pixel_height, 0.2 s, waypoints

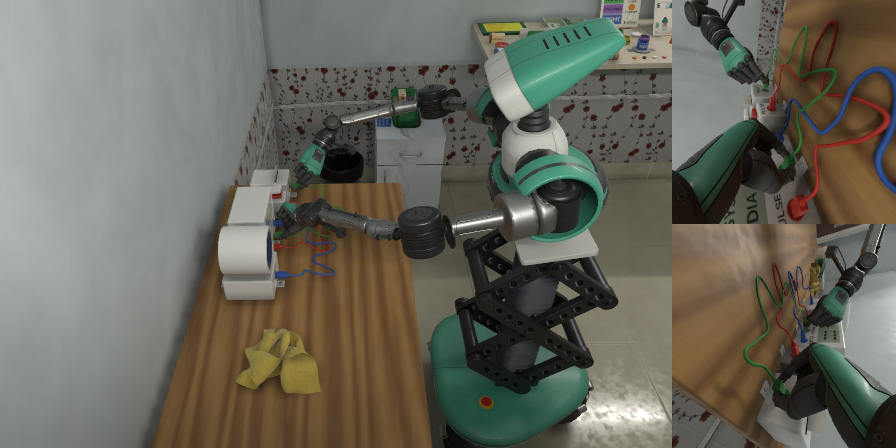R -156 1032 1499, -65 76 0, 0 0 -100, 5, tips 15 32 124, 16 59 125, 7 45 62, -10 43 56, -22 42 51. L -192 1032 1254, -65 76 4, -3 2 -100, 5, tips 16 -33 124, 16 -60 126, 7 -45 63, -10 -43 56, -22 -41 51. Base. Camera 1074, -2 62 78, 100 4 0

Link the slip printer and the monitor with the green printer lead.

R297184042500500500495t500508498i500492497m500500500r499500499l501499501 L280232042500500500495t501490497i501509497m500500500r500500500l501501501 B500500500
